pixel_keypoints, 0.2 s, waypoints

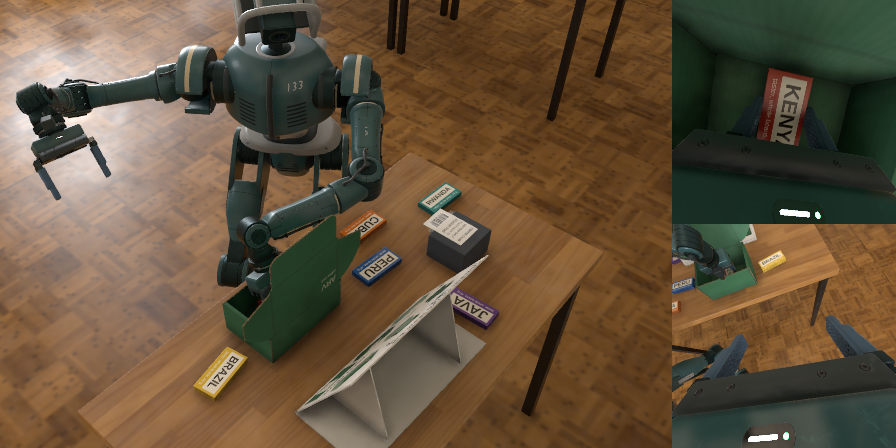R -567 -92 1602, 47 88 8, -75 45 -49, 110. L -113 195 1655, 32 85 42, -67 52 -53, 56. Base. Camera 1331, 0 -72 -70

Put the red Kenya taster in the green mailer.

R220366500 L433568507439648505465614509 B500500500
